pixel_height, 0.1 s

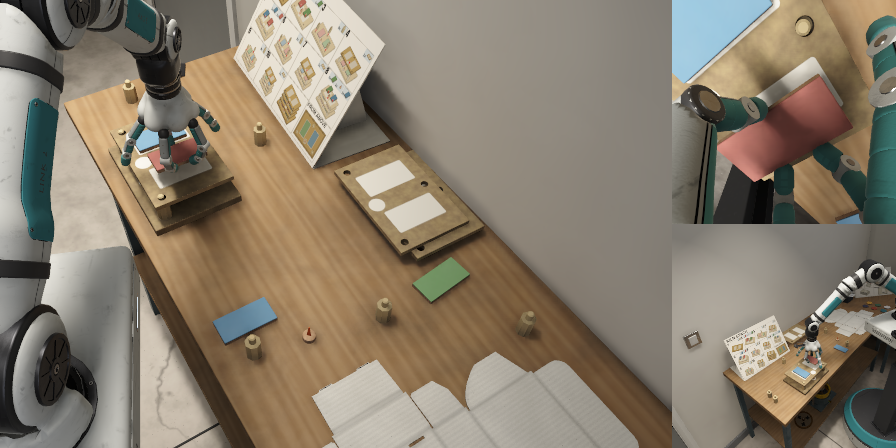R -267 867 880, 0 100 0, 53 0 -85, 51, tips 0 -34 146, 92 -30 144, 19 27 146, -20 27 146, -89 -29 145. Base. Camera 984, 3 77 64, 100 -4 0

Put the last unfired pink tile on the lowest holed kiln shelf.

R178160096500500499485t500511496i500500500m499492497r501491497l500500500 B500500500
